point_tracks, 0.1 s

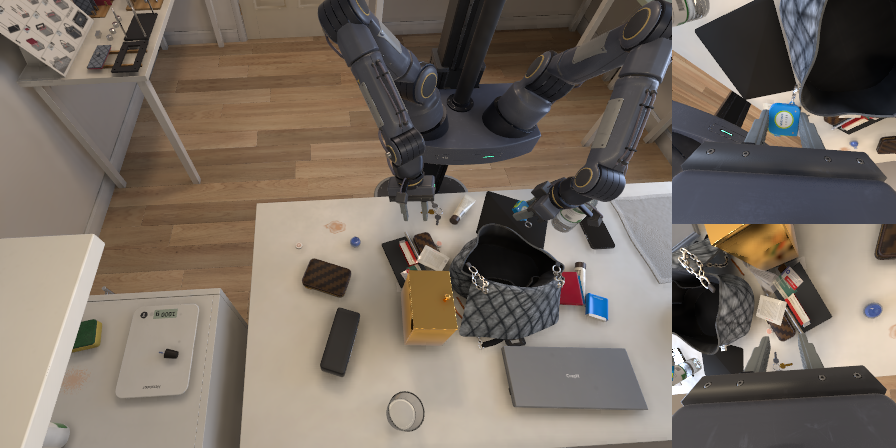R 213 -23 986, 25 68 68, -94 0 35, 40. L 501 -37 980, -21 22 95, -71 63 -30, 41. Base. Camera 1746, -1 -52 -85
0: (409.4, 180.5, 0.904)
1: (425.9, 214.6, 0.975)
2: (403.3, 214.7, 0.996)
10: (558.6, 196.1, 0.865)
11: (516.7, 216.3, 0.970)
12: (529.4, 202.2, 0.989)
base: (0.000, 0.000, 0.000)

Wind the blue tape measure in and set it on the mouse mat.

0: (384.9, 188.1, 0.915)
1: (401.2, 219.3, 0.995)
2: (379.2, 219.9, 1.011)
10: (550.9, 188.7, 0.908)
11: (520.0, 214.7, 1.011)
12: (533.8, 206.7, 1.022)
